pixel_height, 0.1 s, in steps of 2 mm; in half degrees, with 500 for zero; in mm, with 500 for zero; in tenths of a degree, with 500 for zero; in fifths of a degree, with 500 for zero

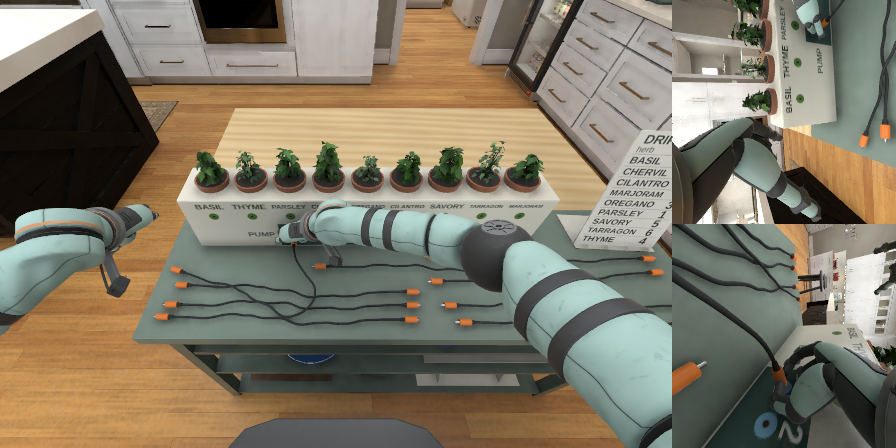R -102 583 459, -2 82 57, -100 1 -5, 1, tips 17 32 89, 18 54 91, 5 38 53. L -374 422 344, -58 77 28, -44 0 -90, 61, tips 13 11 103, 13 -89 104, 5 -36 63. Base. Head 0 45. Camera 1411, 0 76 65, 100 0 0

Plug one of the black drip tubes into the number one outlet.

R294234414500499501499t501516490i499485493m500500500 L133231494t500500500i499500500m500500500 B500500500
